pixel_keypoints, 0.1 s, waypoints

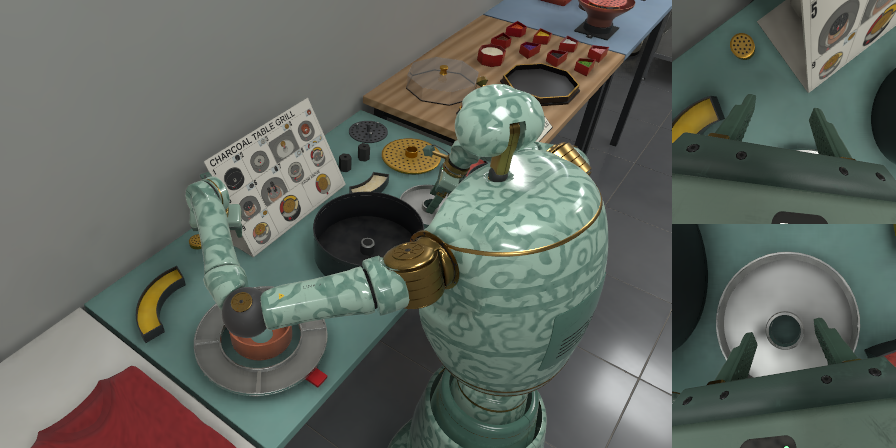R 275 -67 1715, -34 64 69, 25 -64 72, 72. L -273 21 1464, -2 37 93, 100 -3 3, 68. Base. Camera 1130, 0 -74 -67

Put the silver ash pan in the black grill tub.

R614423505592482505596453505 L379483500 B500500500
